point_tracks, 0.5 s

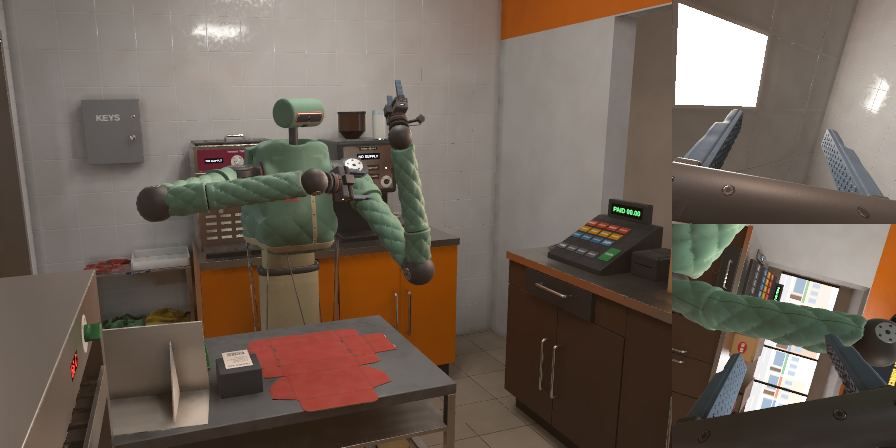R 97 -133 1914, 80 1 60, -19 -95 26, 80. L 214 -492 2064, -6 -89 44, -24 44 86, 80. Base. Camera 775, -2 -98 -19
0: (335.3, 182.4, 1.842)
1: (366.1, 197.9, 1.901)
2: (360.3, 170.8, 1.927)
10: (396.4, 116.3, 2.011)
11: (388.4, 98.7, 2.107)
12: (397.4, 81.1, 2.021)
base: (0.000, 0.000, 0.000)

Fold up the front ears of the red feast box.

0: (325.8, 204.3, 1.807)
1: (359.6, 219.1, 1.854)
2: (363.8, 191.7, 1.809)
10: (380.3, 141.9, 1.943)
11: (362.5, 111.2, 1.968)
12: (367.9, 110.1, 1.870)
